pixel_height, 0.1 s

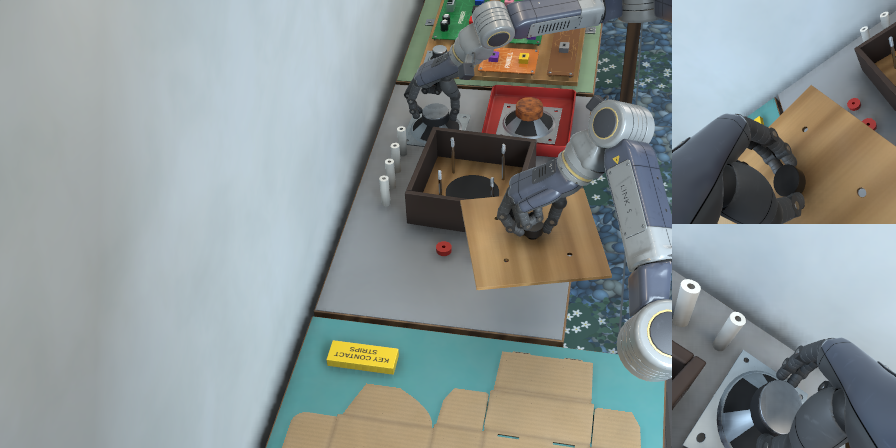R 74 1244 1669, -1 100 1, -95 -1 32, 57, tips 15 10 125, 23 82 126, 6 82 126, -10 40 66, -22 39 60. L 195 1097 1162, 0 100 0, 99 0 -17, 24, tips 16 -27 124, 24 -66 125, 7 -66 125, -11 -43 56, -22 -42 51. Base. Camera 1288, -7 67 74, 100 10 0

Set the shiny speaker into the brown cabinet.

R434111044500500500491t500504500i500495500m500494500r500500500l500500500 L532224192500500500485t502478493i498512496m500510496r500500500l500500500 B500500500
